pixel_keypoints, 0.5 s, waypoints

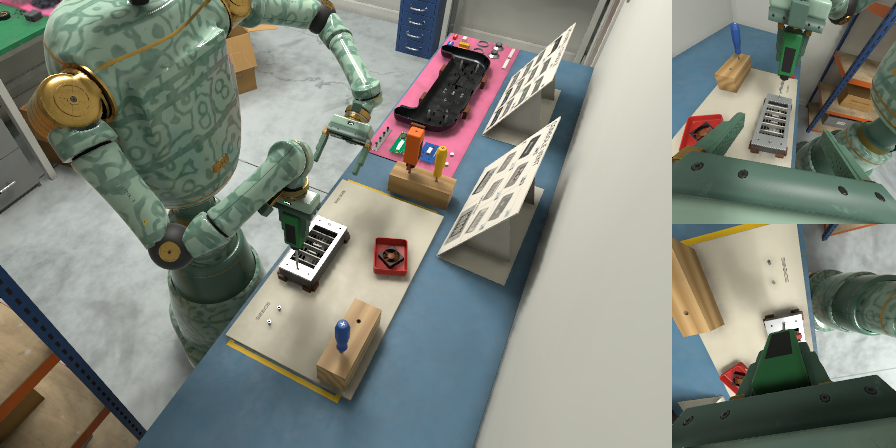R -95 10 1110, -2 66 75, -90 -34 28, 42. L 0 -158 1239, -40 91 -14, -89 -34 30, 104. Base. Camera 1057, 1 -66 -75

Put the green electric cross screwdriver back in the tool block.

R456453503468513505449502502 L517348500 B500500500
